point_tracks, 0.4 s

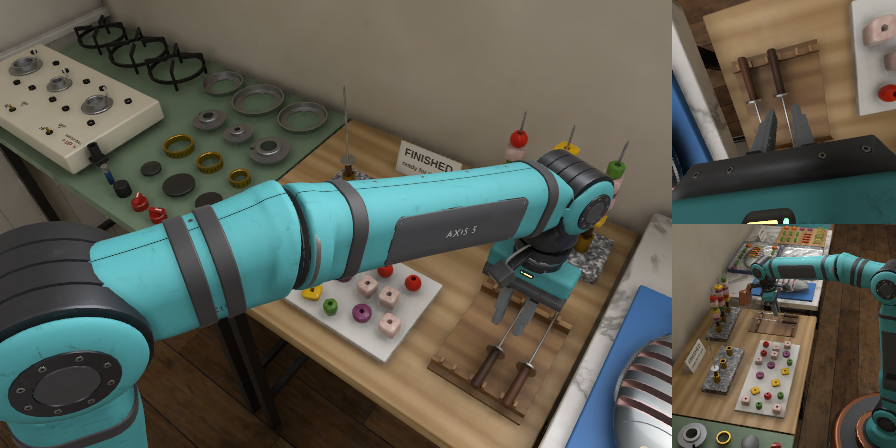R 253 141 753, -10 80 59, -78 -43 45, 22. Camera 737, -6 -68 -73
0: (535.5, 257.0, 0.682)
1: (521.8, 327.1, 0.744)
2: (495.1, 312.5, 0.762)

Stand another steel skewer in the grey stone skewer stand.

0: (534.7, 260.3, 0.690)
1: (521.7, 330.8, 0.749)
2: (495.0, 316.5, 0.768)
